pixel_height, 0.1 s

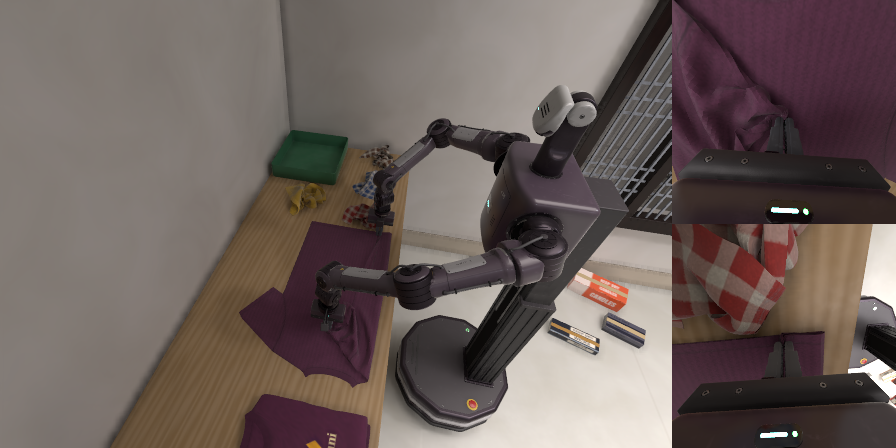R 219 1124 1081, 0 100 -1, 98 -1 -21, 3. L -4 1125 619, 0 100 0, -98 0 20, 2. Base. Camera 1145, 2 70 71, 100 -2 0

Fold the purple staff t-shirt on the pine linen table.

R378232019500500500513 L327324018500500500514 B500500500
